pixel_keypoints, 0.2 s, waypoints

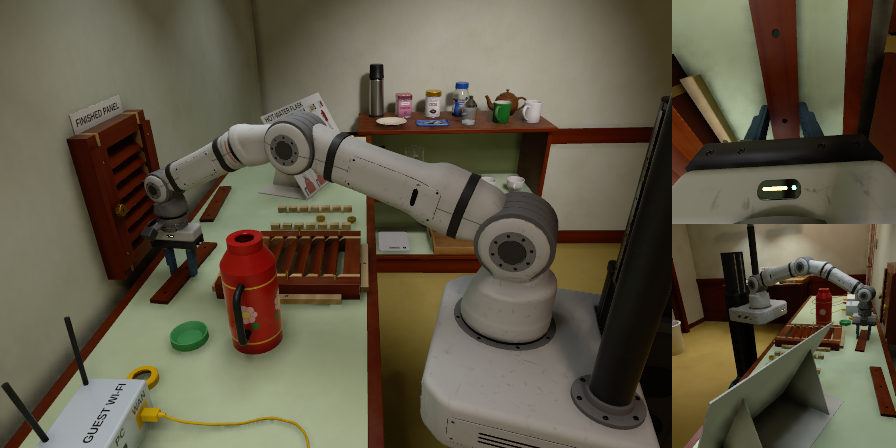R -371 113 1123, 4 90 44, -98 -5 18, 41. Base. Camera 1401, -3 -90 -44

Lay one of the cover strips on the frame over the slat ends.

R338494494356562496338559494 B500500499
